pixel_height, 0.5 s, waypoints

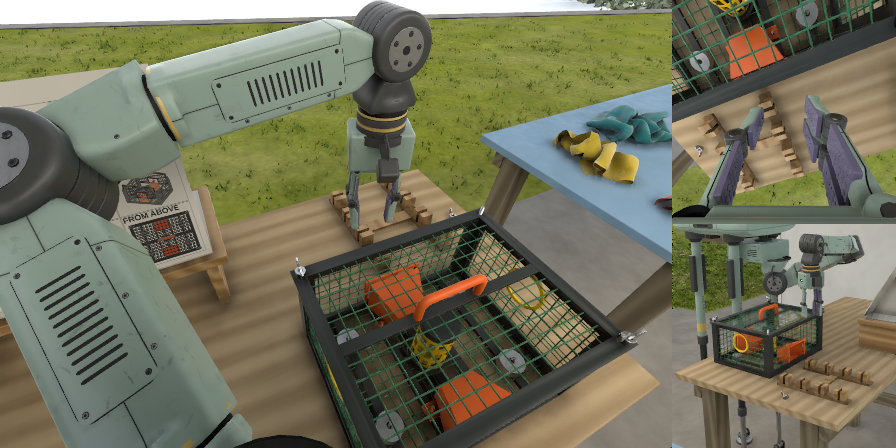R 58 345 388, 0 100 -1, -100 0 -4, 43. Base. Head -24 44. Camera 551, 0 69 72, 100 0 0

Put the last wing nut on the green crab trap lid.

R435195134501488499500 B500500500 E499500
